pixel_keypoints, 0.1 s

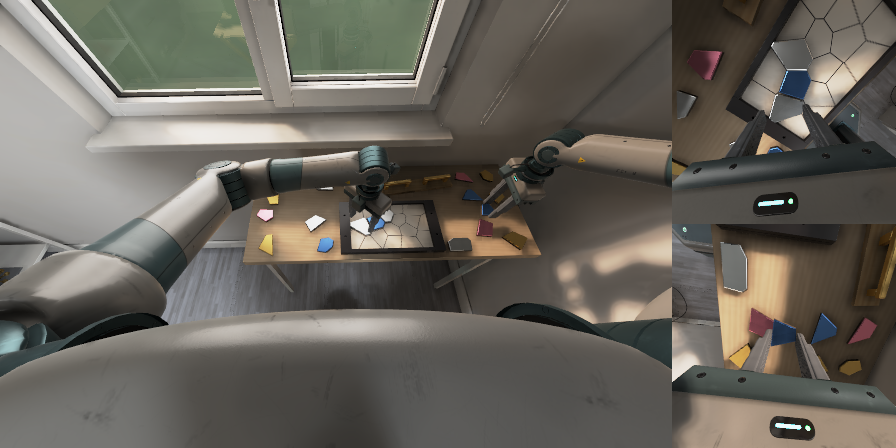R 516 -53 744, 1 47 88, 0 -88 47, 44. L 85 -11 733, 1 46 89, 72 62 -32, 69. Base. Camera 698, 0 -47 -88

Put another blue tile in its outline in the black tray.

R651443498635486502624468493 L505482472511527469499494482 B500500500
